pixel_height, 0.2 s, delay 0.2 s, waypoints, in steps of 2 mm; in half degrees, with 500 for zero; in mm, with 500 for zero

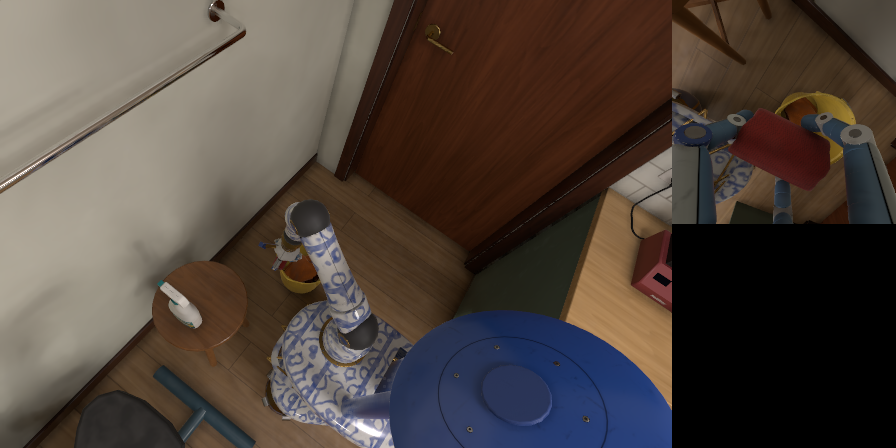R 62 1344 545, -9 99 6, 50 0 87, 57, tips 0 -46 146, 28 14 146, -29 14 145. Camera 1810, 18 87 46, 98 -20 0

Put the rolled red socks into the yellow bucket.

R300247217507514497485t500512498i487491495m510493496
